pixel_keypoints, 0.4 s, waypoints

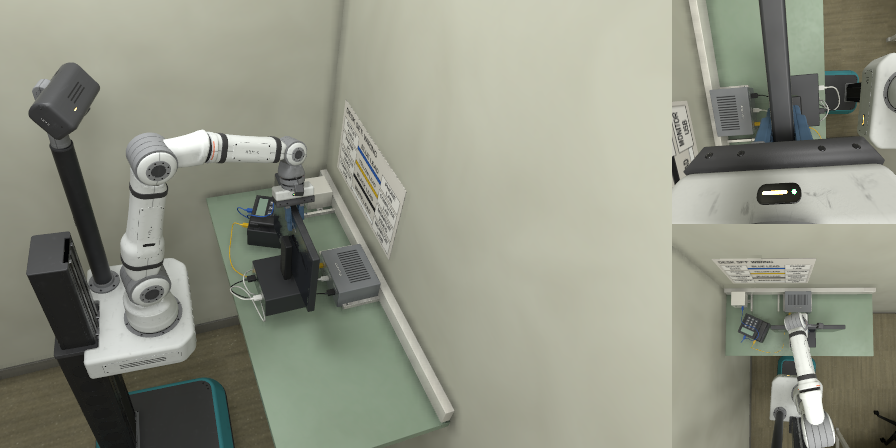R -118 3 1556, 2 89 45, -93 17 -31, 22. Base. Camera 1458, 10 -71 -70

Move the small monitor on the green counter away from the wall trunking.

R455447506460503503453505507 B500500500
